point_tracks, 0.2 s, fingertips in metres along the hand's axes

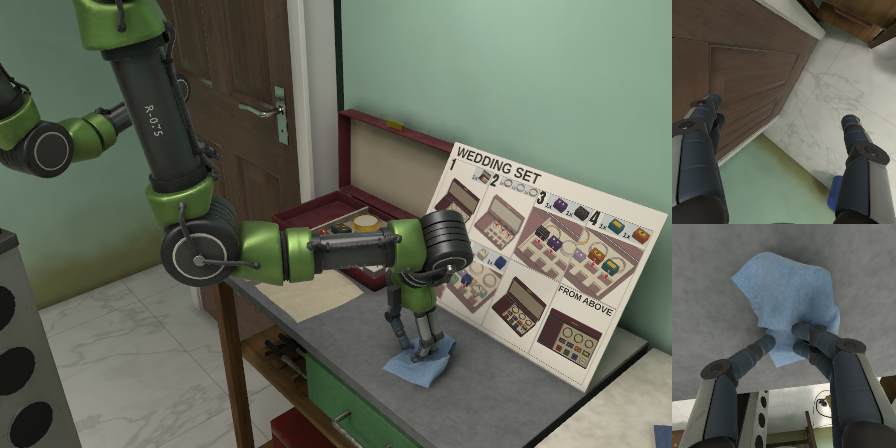R 129 207 1055, 7 90 43, 62 30 -73, 18, tips 0 -18 145, 12 17 147, -12 17 147. L -340 -115 1524, 27 57 78, -43 79 -43, 126, tips 0 75 145, 12 -74 147, -12 -74 147. Camera 1514, -4 -88 -47
0: (410.1, 284.4, 1.003)
1: (403.7, 340.5, 1.069)
2: (419.5, 350.5, 1.041)
3 thumb: (0.000, -0.018, 0.145)
4 index: (0.012, 0.017, 0.147)
5 middle: (-0.012, 0.017, 0.147)
10: (171.9, 143.0, 1.431)
11: (179.3, 199.2, 1.492)
12: (210.7, 153.5, 1.555)
13 thumb: (0.000, 0.075, 0.145)
14 index: (0.012, -0.074, 0.147)
15 middle: (-0.012, -0.074, 0.147)

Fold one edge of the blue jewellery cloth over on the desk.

0: (409.8, 284.8, 1.005)
1: (403.6, 340.9, 1.070)
2: (419.4, 350.7, 1.043)
4 index: (0.012, 0.016, 0.147)
10: (171.9, 143.0, 1.431)
11: (179.3, 199.3, 1.492)
12: (210.7, 153.5, 1.555)
